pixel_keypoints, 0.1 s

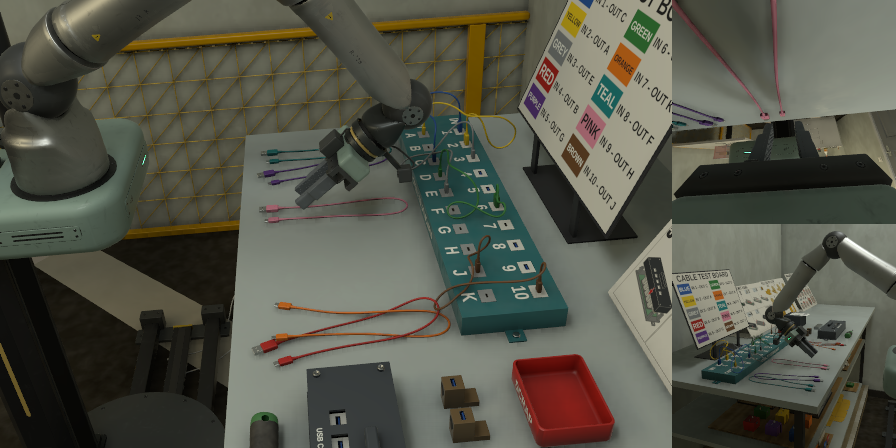R -52 -48 1173, -72 61 33, 6 54 -84, 30. Camera 656, -5 -83 -55

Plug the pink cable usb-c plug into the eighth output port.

R519388502465446502466469502
